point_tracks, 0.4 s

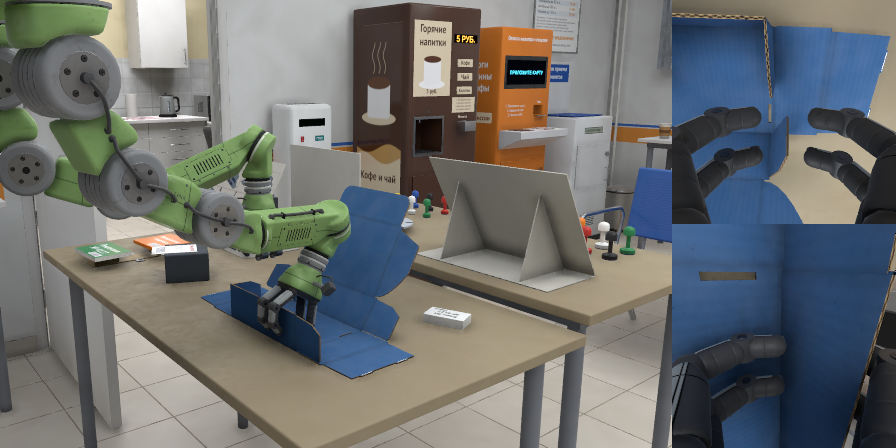R -115 222 1304, -41 90 -16, -63 -40 -66, 10, tips 19 -6 124, 18 20 131, -18 19 131, -18 -8 125. L -172 76 1484, 1 98 22, -63 -17 76, 34, tips 19 25 130, 18 -25 130, -18 -25 130, -18 25 130. Base. Camera 510, 0 -98 -22
0: (302.7, 279.7, 1.323)
1: (282.5, 336.9, 1.314)
2: (272.1, 332.5, 1.294)
3: (0.019, -0.006, 0.124)
4: (0.018, 0.020, 0.131)
5: (-0.018, 0.019, 0.131)
6: (-0.018, -0.008, 0.125)
10: (257.3, 204.6, 1.458)
11: (252.5, 254.2, 1.505)
12: (265.5, 259.2, 1.463)
13: (0.019, 0.025, 0.130)
14: (0.018, -0.025, 0.130)
15: (-0.018, -0.025, 0.130)
16: (-0.018, 0.025, 0.130)
base: (0.000, 0.000, 0.000)

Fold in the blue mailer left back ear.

0: (301.5, 287.5, 1.323)
1: (280.0, 344.5, 1.312)
2: (268.2, 338.7, 1.289)
3: (0.019, -0.014, 0.130)
4: (0.018, 0.017, 0.130)
5: (-0.018, 0.018, 0.130)
6: (-0.018, -0.016, 0.130)
10: (260.4, 225.2, 1.468)
11: (255.6, 274.0, 1.514)
12: (268.4, 279.4, 1.473)
